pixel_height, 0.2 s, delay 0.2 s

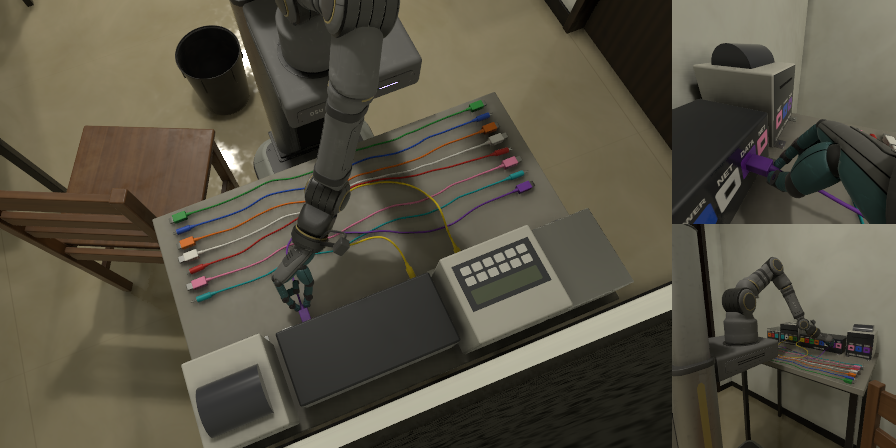R -109 920 188, 22 75 -63, -94 0 -33, 0, tips 13 31 104, 13 49 106, 6 37 58. Base. Camera 974, -5 94 35, 100 5 0

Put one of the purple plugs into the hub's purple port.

R318282078500475500511t500493500i499508499m500500503 B500500500
